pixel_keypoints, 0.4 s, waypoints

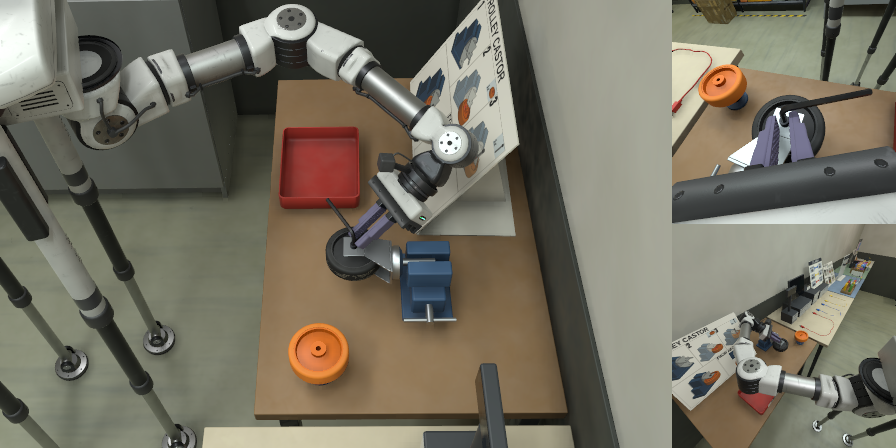R 42 22 1240, -69 67 27, -48 -70 52, 13. Camera 1150, -3 -58 -81

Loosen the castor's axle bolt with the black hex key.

R575419477544506502533486502
